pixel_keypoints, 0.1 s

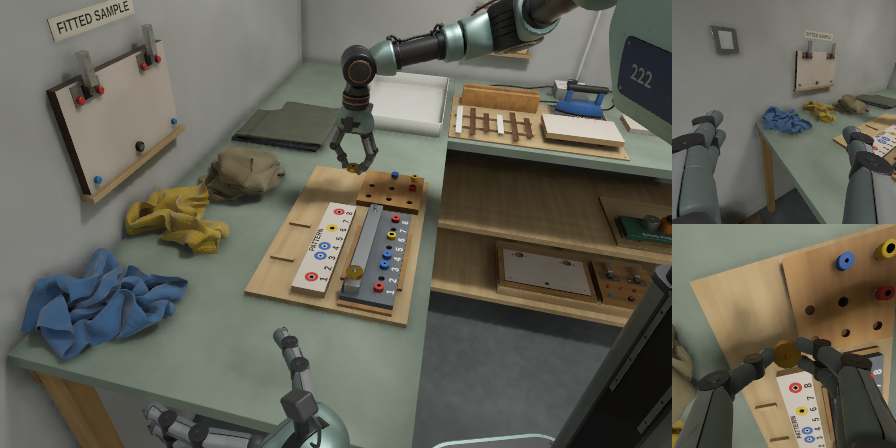R 39 -144 1089, -3 79 61, 90 28 -32, 22, tips 0 -18 145, 12 20 146, -12 22 146. L -110 156 463, -72 -38 59, 70 -37 61, 126, tips 0 75 145, 12 -74 147, -12 -74 147. Base. Camera 635, 3 -80 -60

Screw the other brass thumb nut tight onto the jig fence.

R526353464517422462529425469t500512496i500491497m500491497 L471845501447671500326794500 B500500500
